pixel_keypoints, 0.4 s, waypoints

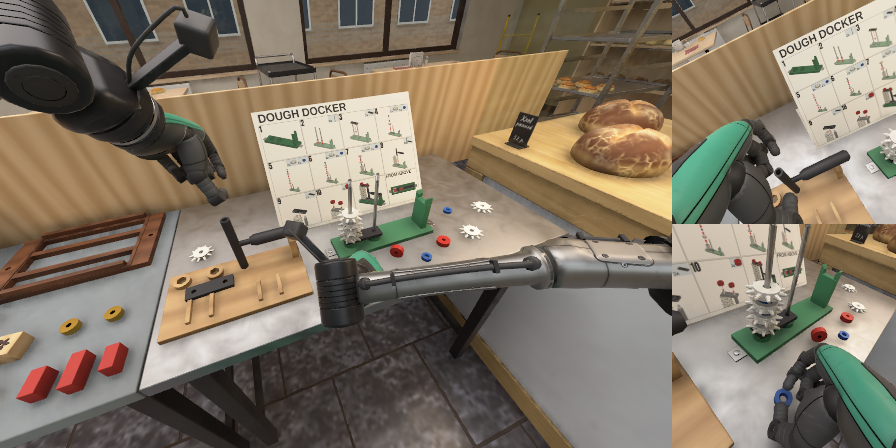R 17 117 490, -26 52 81, 71 -47 53, 7, tips 18 30 107, 18 61 108, 7 44 68, -10 40 61, -21 40 55. L -168 -53 370, 30 67 68, 35 58 -73, 30, tips 16 -16 107, 16 -78 107, 6 -43 74, -10 -40 66, -22 -39 59. Base. Head 10 24. Camera 418, -5 -77 -64

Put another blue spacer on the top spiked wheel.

R531480433505537450512528443t500504497i501493497m500500497r500501497l500501497 L330330498390460494390435503t500500500i500500500m500500500r500500500l500500500 B500500500 E499500
